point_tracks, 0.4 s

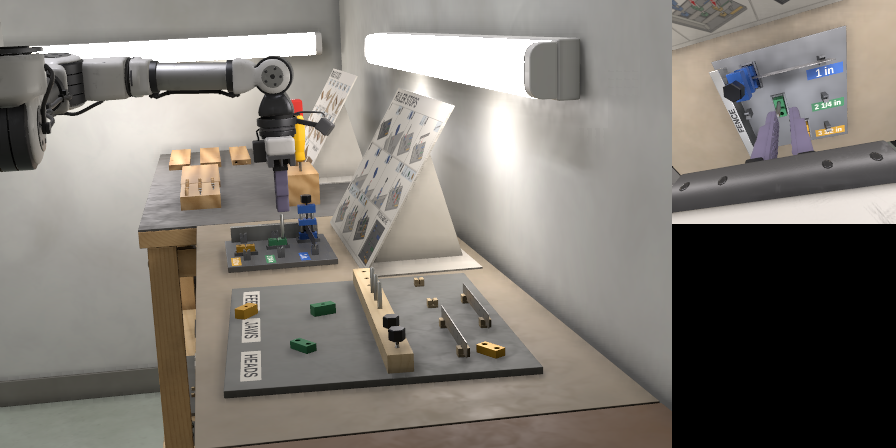R -94 -36 1686, 5 98 21, 13 20 -97, 15. Base. Camera 404, -5 -98 -21
0: (276.9, 134.5, 1.661)
1: (280.7, 200.9, 1.703)
2: (282.3, 204.5, 1.669)
base: (0.000, 0.000, 0.000)

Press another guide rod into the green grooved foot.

0: (293.9, 135.2, 1.581)
1: (297.2, 204.7, 1.625)
2: (299.3, 209.0, 1.586)
